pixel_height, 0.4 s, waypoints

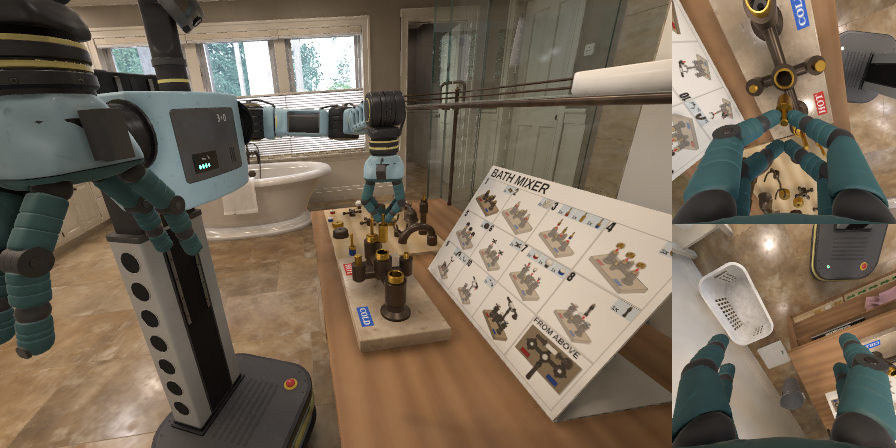R -187 113 212, 0 100 0, 29 0 96, 112, tips 19 -66 131, 19 66 131, -19 66 131, -19 -66 131. L 92 228 637, -1 100 2, -98 -1 22, 3, tips 19 10 130, 19 -10 131, -19 -6 129, -19 6 129. Base. Camera 416, -2 36 93, 100 7 0

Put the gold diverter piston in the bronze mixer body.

R113273304 L382219187499501500497t500496498i500509496m500505498r500495498 B500500500
